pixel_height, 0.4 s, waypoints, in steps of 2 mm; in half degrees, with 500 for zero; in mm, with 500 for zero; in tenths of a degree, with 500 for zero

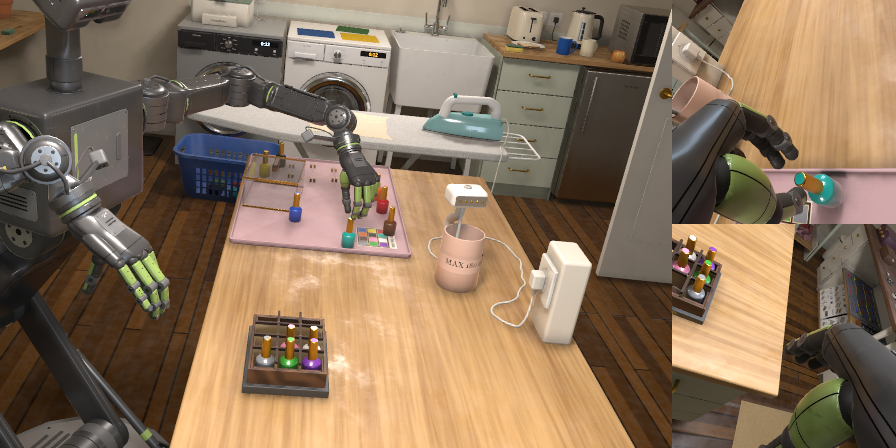R -249 569 932, 0 100 0, 97 0 -24, 96, tips 15 -12 123, 21 106 124, 4 106 125, -13 107 122, -28 104 102. L 114 685 1600, 4 100 -6, -51 8 86, 25, tips 15 -27 124, 24 -67 126, 6 -67 125, -10 -40 66, -22 -40 59. Base. Camera 1626, 4 41 91, 99 -11 0

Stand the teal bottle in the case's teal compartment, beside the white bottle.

R124295529501500500500t500500500 L351218460500499500494t500495499i499504499m500503499r500500500l500500500 B500500500
